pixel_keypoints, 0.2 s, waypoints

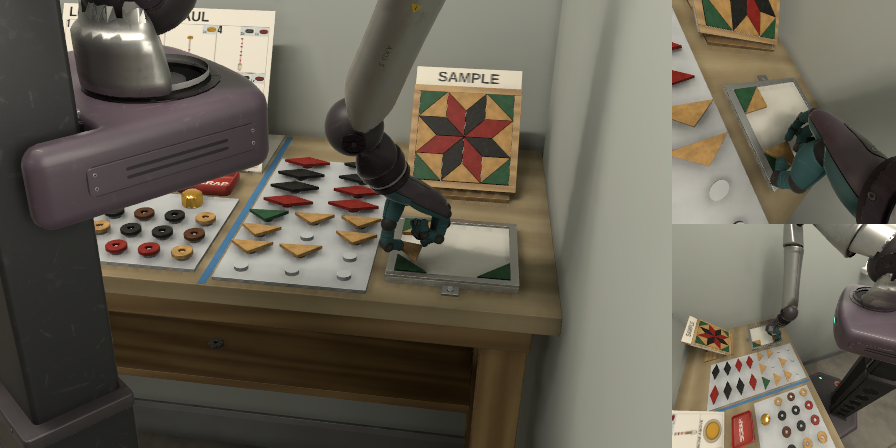R 111 39 1189, -5 90 44, 92 -14 38, 16, tips 17 24 106, 17 68 108, 6 43 69, -10 41 62, -21 40 56. Base. Camera 608, 0 -89 -46

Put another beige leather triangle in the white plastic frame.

R592430502577547501594539502t500501499i500497499m500500500r500500500l500500500 B501500500
